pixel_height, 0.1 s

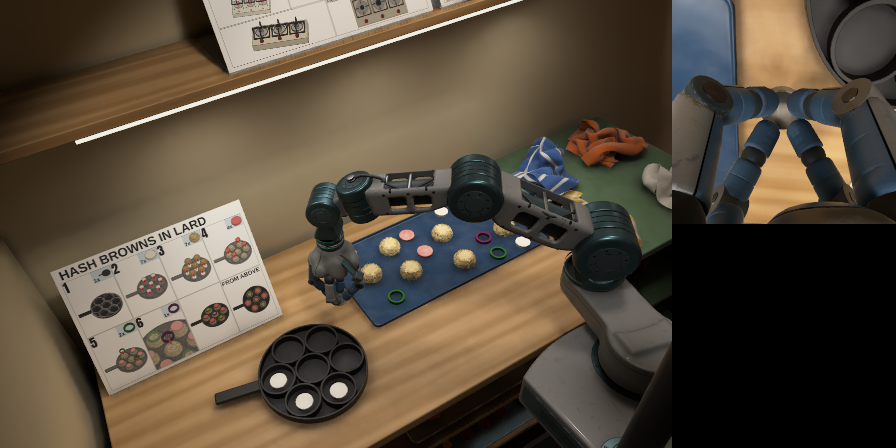R -85 938 827, 0 100 -1, -98 0 19, 17, tips 0 -19 158, 17 0 158, 0 17 157, -19 0 158. Base. Camera 1024, -6 66 75, 100 9 0

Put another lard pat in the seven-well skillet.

R319305085500500500485t500505497i491500496m500492496r509500496
